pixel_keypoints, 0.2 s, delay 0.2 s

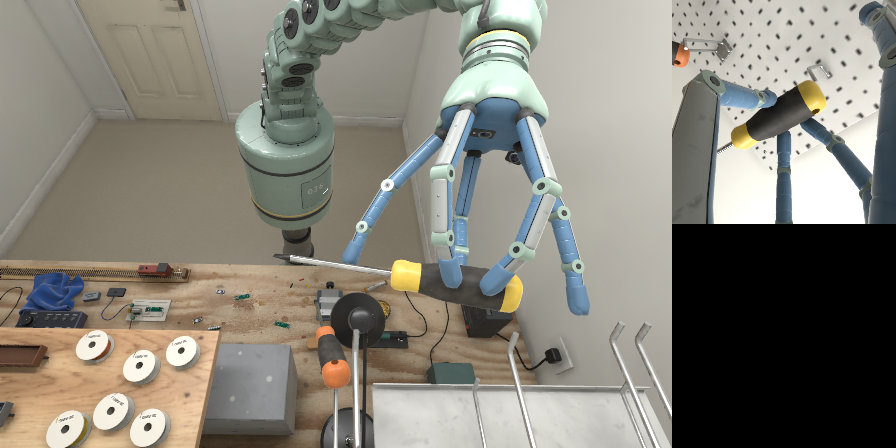R 109 46 288, -21 95 -22, -13 -25 -96, 32, tips 0 -22 191, 103 -33 189, 14 19 191, -13 18 191, -102 -33 189. Camera 1137, 3 -60 -80

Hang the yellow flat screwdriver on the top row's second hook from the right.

R656404459635609418648603461t500522491i501500500m494483495r506484494l500500500
